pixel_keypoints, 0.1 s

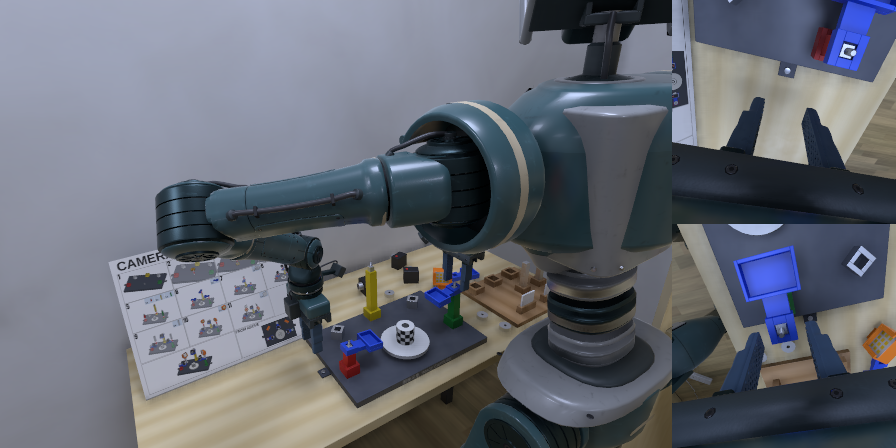R 281 132 957, 6 91 41, -49 -33 81, 44. L -50 242 851, 6 91 40, 48 33 -81, 40. Base. Camera 662, -6 -91 -40

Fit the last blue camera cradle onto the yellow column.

R621496505628574505609557505 L470599500 B500500500
